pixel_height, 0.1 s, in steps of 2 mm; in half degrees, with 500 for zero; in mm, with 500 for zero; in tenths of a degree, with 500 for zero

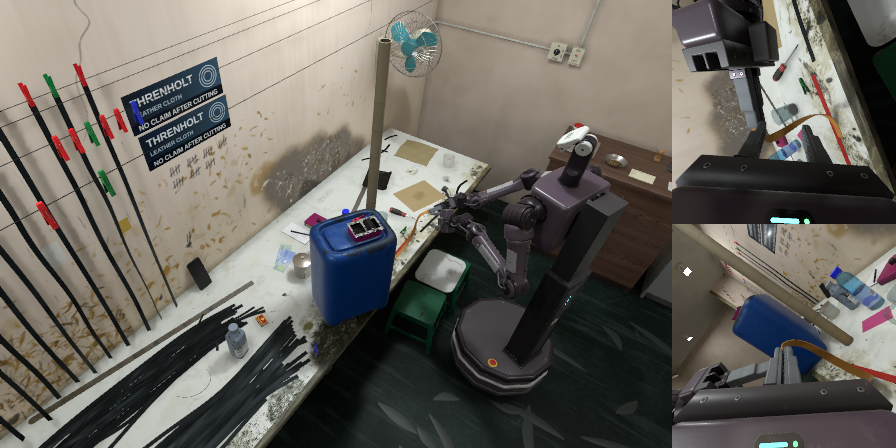R 491 1451 1616, -86 -9 -50, -38 78 50, 2. L 502 1467 1567, -48 58 66, 6 77 -63, 50. Base. Camera 1706, 1 69 72, 100 -1 0

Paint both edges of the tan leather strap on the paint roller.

R426206148495499500498 L432218131506505527500
